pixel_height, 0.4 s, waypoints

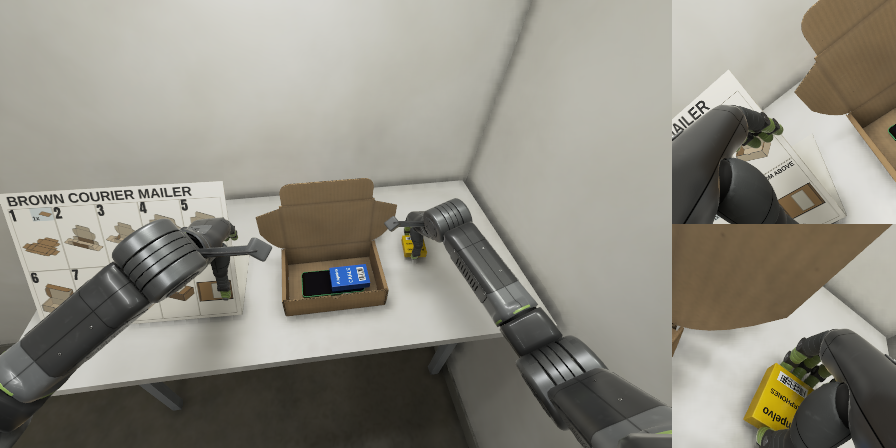R 198 632 538, 0 100 0, -3 0 100, 54, tips 16 14 124, 21 83 125, 4 83 125, -13 83 121, -28 81 109. L -193 458 347, -2 99 14, 12 14 -98, 96, tips 15 12 123, 21 -106 124, 4 -106 125, -12 -107 121, -28 -104 102. Base. Head -7 46. Camera 660, 0 72 70, 100 0 0

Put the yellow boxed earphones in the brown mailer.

R416229101500499500485t500521496i500485498m500493499r500496500l500498500 L227262202t500500500i500500500m500500500r500500500l500500500 B500500500 E500500
